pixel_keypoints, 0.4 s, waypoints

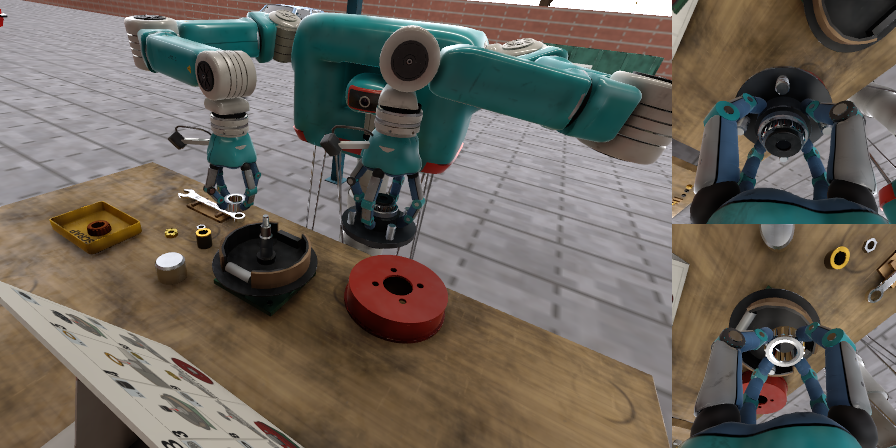R -187 -47 630, -10 84 53, 63 -36 69, 38, tips 0 -25 123, 26 0 123, 0 27 123, -26 0 123. L 68 -18 518, -9 84 53, -84 -35 41, 52, tips 0 32 123, 34 0 123, 0 -33 123, -32 0 123. Base. Camera 488, 9 -85 -53

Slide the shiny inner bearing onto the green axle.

R426382493418481502437469486t500513495i483500494m500483493r516500494 L559361496528468490561486502t501478491i470502487m509527488r521503492 B500500500
